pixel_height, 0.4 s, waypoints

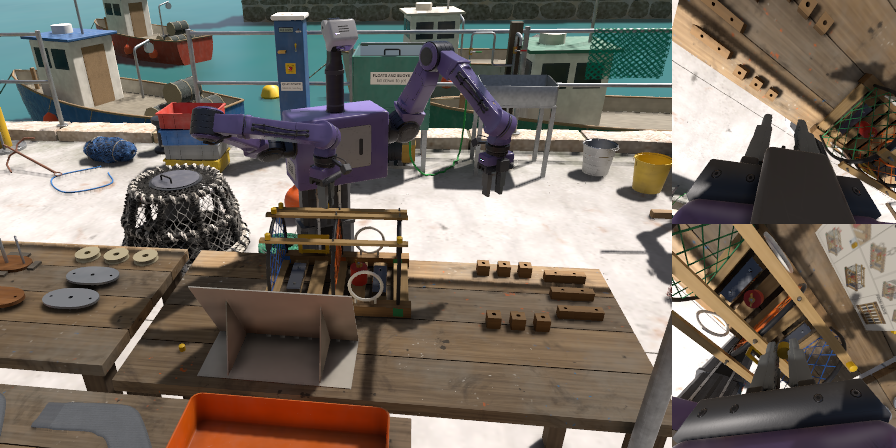R -47 696 1476, -1 100 -1, -58 -1 -81, 17. L 463 687 1514, 1 100 0, -94 1 -33, 34. Base. Camera 1033, -1 46 89, 100 2 0

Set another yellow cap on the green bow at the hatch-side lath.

R373195315501500499483 L491190347500500500500 B500500500
